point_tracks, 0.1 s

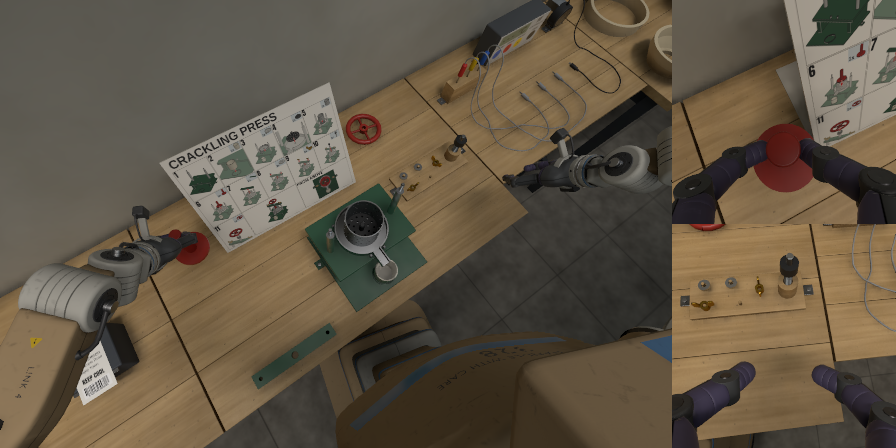R 431 -120 742, -23 -14 96, 90 -40 16, 44, tips 0 -31 146, 0 30 147. L -347 28 683, -12 -21 97, 99 -14 9, 19, tips 0 18 145, 0 -18 146. Base. Camera 855, 1 -34 -94
0: (565.9, 170.9, 0.627)
1: (507.2, 177.2, 0.737)
2: (529.2, 167.0, 0.747)
3: (0.000, -0.031, 0.146)
4: (0.000, 0.030, 0.147)
10: (149.4, 252.5, 0.567)
11: (183.9, 234.7, 0.685)
12: (165.4, 237.2, 0.681)
13: (0.000, 0.018, 0.145)
14: (0.000, -0.018, 0.146)
base: (0.000, 0.000, 0.000)

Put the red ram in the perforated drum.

0: (565.9, 170.8, 0.627)
1: (507.1, 177.2, 0.738)
2: (529.2, 166.9, 0.748)
3: (0.000, -0.030, 0.146)
4: (0.000, 0.031, 0.147)
10: (174.0, 249.7, 0.544)
11: (204.4, 232.6, 0.661)
12: (192.6, 233.4, 0.660)
13: (0.000, -0.006, 0.133)
14: (0.000, 0.020, 0.125)
base: (0.000, 0.000, 0.001)
